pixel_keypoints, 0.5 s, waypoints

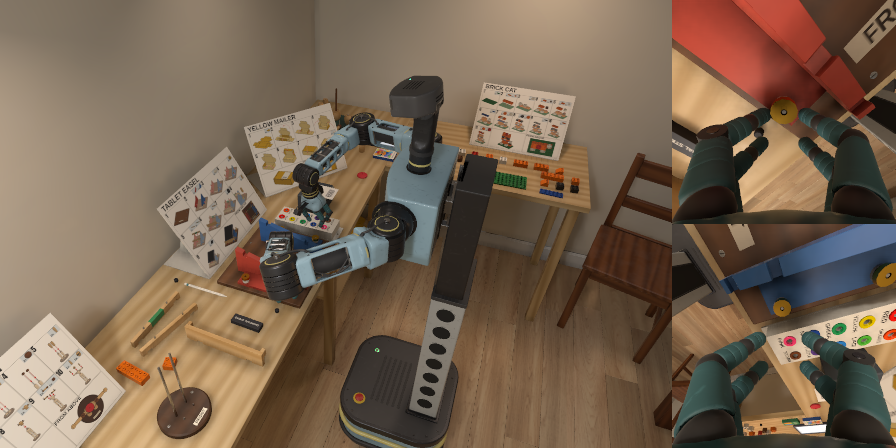R -65 -21 1741, 15 62 77, -78 -40 47, 36, tips 19 -26 131, 19 26 131, -19 26 131, -19 -26 131. L -164 225 1561, -1 77 63, 95 -20 26, 27, tips 19 22 131, 19 -21 130, -19 -26 131, -19 25 131. Base. Camera 1212, 1 -77 -64

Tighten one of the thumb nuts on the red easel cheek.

R475457500488495499474484502t500499500i500500501m500500500r500500500 L447560502454598501443601502t500495501i500501501m500506500r500495500 B500500500
